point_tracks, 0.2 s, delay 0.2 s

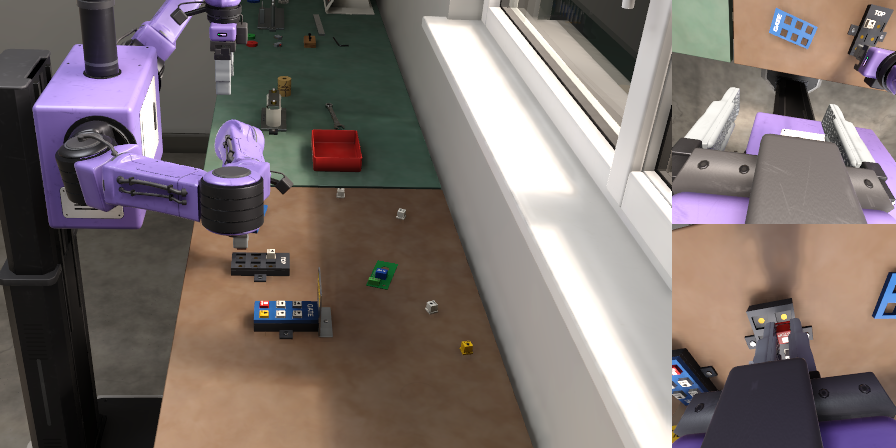R -190 30 1670, -4 86 50, -6 -51 86, 15. L -226 -295 1704, -5 86 50, 6 50 -86, 94. Base. Camera 931, 5 -86 -50
0: (239.1, 184.6, 1.609)
1: (239.5, 242.6, 1.655)
2: (240.2, 233.5, 1.685)
10: (222.7, 19.8, 1.644)
11: (222.2, 88.3, 1.655)
12: (225.5, 68.4, 1.753)
base: (0.000, 0.000, 0.000)

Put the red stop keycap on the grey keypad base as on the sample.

0: (238.6, 193.6, 1.618)
1: (239.1, 249.0, 1.670)
2: (239.6, 243.7, 1.687)
10: (222.8, 19.9, 1.644)
11: (222.4, 88.3, 1.655)
12: (225.6, 68.4, 1.753)
